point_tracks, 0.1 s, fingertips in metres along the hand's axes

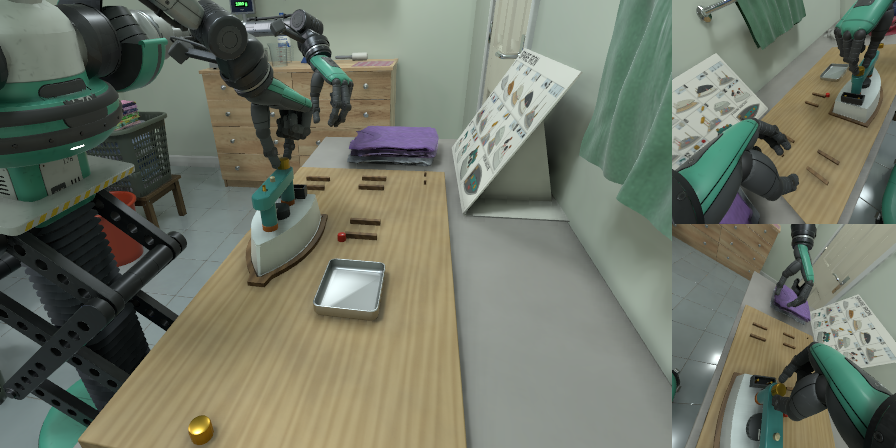R -89 -114 642, 5 86 50, 53 -45 72, 11, tips 13 27 125, 16 60 125, 6 45 63, -10 43 56, -22 41 51. L -24 -236 865, -13 95 29, -74 -29 60, 36, tips 15 -21 125, 24 -73 126, 7 -72 126, -10 -40 66, -21 -39 59. Base. Camera 364, -4 -88 -48
0: (271.6, 78.0, 0.582)
1: (275.2, 157.1, 0.631)
2: (287.1, 151.0, 0.653)
3 thumb: (0.013, 0.027, 0.125)
4 index: (0.016, 0.060, 0.125)
5 middle: (0.006, 0.045, 0.063)
6 ring: (-0.010, 0.043, 0.056)
7 little: (-0.022, 0.041, 0.051)
10: (331.3, 60.2, 0.830)
11: (315.5, 116.1, 0.882)
12: (333.8, 119.2, 0.848)
13 thumb: (0.015, -0.021, 0.125)
14 index: (0.024, -0.073, 0.126)
15 middle: (0.007, -0.072, 0.126)
16 ring: (-0.010, -0.040, 0.066)
17 little: (-0.021, -0.039, 0.059)
base: (0.000, 0.000, 0.000)

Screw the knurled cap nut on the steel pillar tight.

0: (271.4, 81.3, 0.581)
1: (277.7, 160.7, 0.628)
2: (284.3, 153.6, 0.655)
3 thumb: (0.013, 0.026, 0.124)
4 index: (0.015, 0.063, 0.125)
6 ring: (-0.010, 0.044, 0.056)
7 little: (-0.021, 0.041, 0.052)
10: (331.5, 60.5, 0.830)
11: (315.6, 116.4, 0.882)
12: (334.0, 119.5, 0.848)
14 index: (0.024, -0.073, 0.125)
17 little: (-0.021, -0.039, 0.060)
